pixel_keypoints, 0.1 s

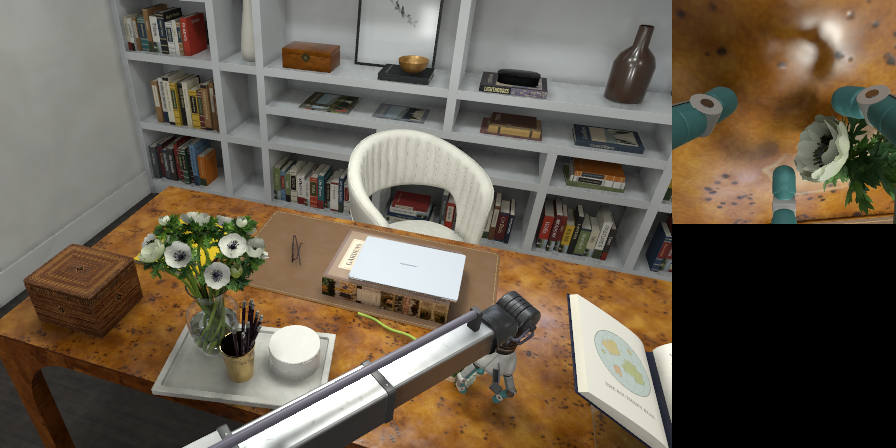R 335 373 1169, -11 78 62, -70 -50 50, 70, tips 0 -42 147, 37 22 147, -38 22 147. Camera 978, 2 -84 -55

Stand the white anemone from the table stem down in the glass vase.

R655687505654753507626718502t500505500i496497500m504497500
